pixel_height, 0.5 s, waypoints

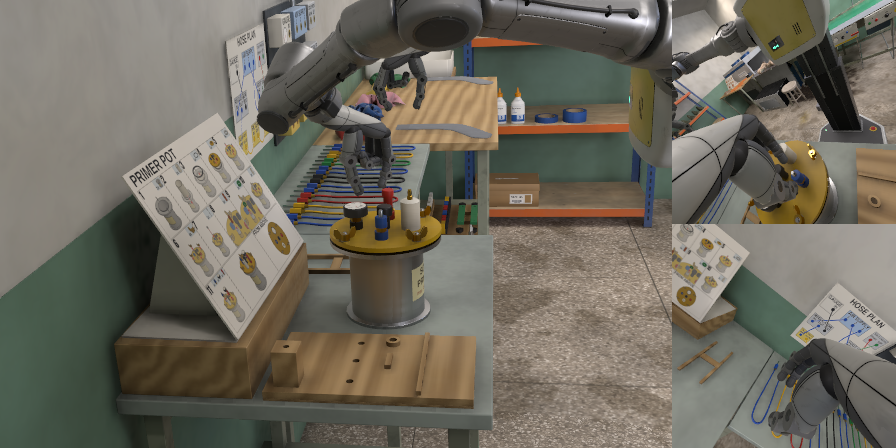R 122 384 1842, 0 100 0, -99 0 16, 44, tips 14 20 134, 26 81 135, 7 81 136, -11 44 71. L 32 416 1359, 4 100 3, -85 5 -53, 15, tips 15 -28 135, 16 -74 135, 7 -47 80, -11 -44 71. Base. Camera 687, -2 34 94, 100 6 0

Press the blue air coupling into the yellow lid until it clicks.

R401102302500500500501t500500500i500500500m500500500r500500500 L345164323498478502499t500500500i499500500m500500500r500500500 B500500500
